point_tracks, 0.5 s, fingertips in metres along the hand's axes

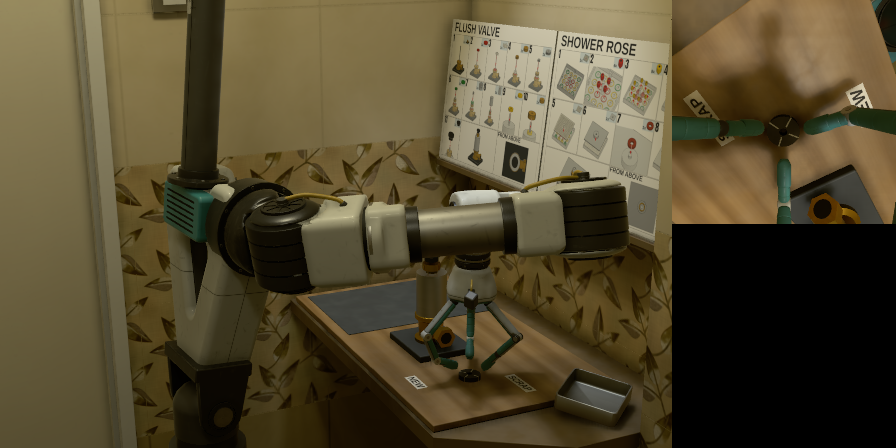R 230 263 1647, 1 96 28, -78 -16 60, 45, tips 0 -29 168, 26 14 168, -24 14 168. Camera 727, -2 -96 -27
0: (469.9, 310.1, 1.613)
1: (484.6, 380.0, 1.627)
2: (452.0, 370.2, 1.666)
3 thumb: (0.000, -0.029, 0.168)
4 index: (0.026, 0.014, 0.168)
5 middle: (-0.024, 0.014, 0.168)

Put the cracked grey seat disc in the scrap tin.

0: (470.1, 322.3, 1.619)
1: (484.7, 391.9, 1.633)
2: (452.2, 381.9, 1.672)
4 index: (0.026, 0.014, 0.167)
5 middle: (-0.025, 0.015, 0.168)
